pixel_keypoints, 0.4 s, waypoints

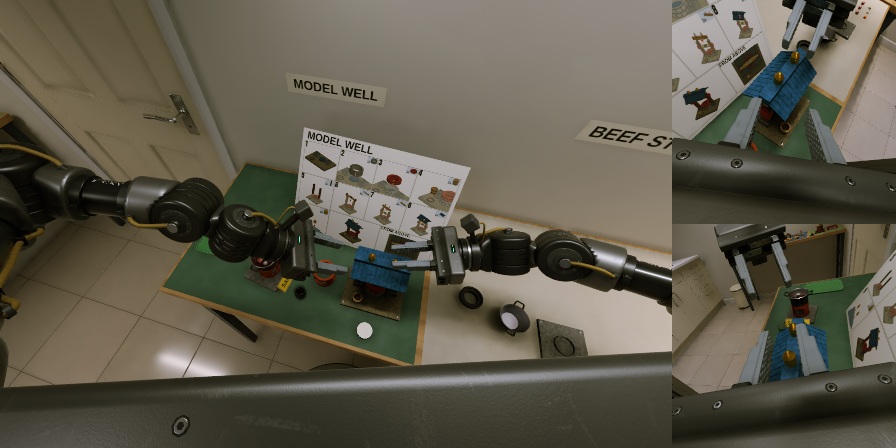R 130 69 569, -97 7 23, 7 -83 56, 28. L 4 68 555, 79 25 56, 12 83 -55, 50. Base. Camera 708, 0 -56 -83

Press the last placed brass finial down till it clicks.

R621545506561563500560533499 L449529500 B500500500
